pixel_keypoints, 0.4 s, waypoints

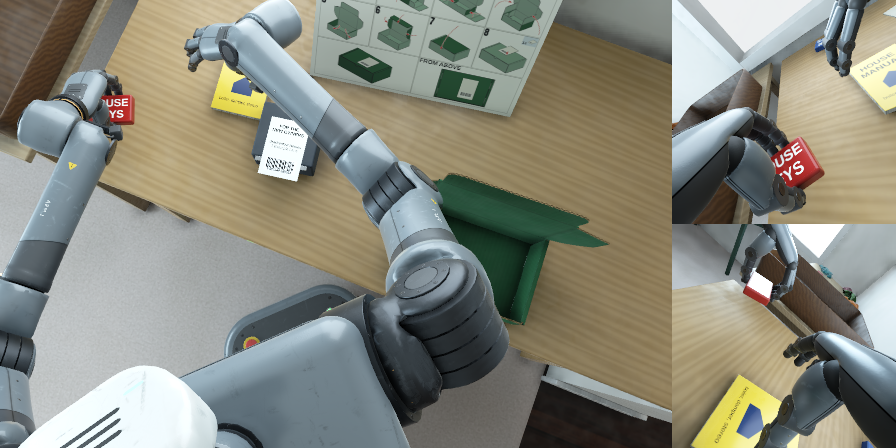R -210 -294 1092, -3 16 99, -96 -27 1, 96, tips 17 -17 120, 29 110 121, 6 111 122, -18 110 119. L -422 -218 1077, 0 16 99, 2 99 -16, 50, tips 17 -12 124, 26 -79 125, 6 -79 125, -15 -79 121. Base. Camera 1888, 0 -16 -99

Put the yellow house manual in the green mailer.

R393224525431278522374257522t501493496i501508495m500508495r499508495 L249288500276347501277306499t501479497i499512499m500507499r500502499 B500500500
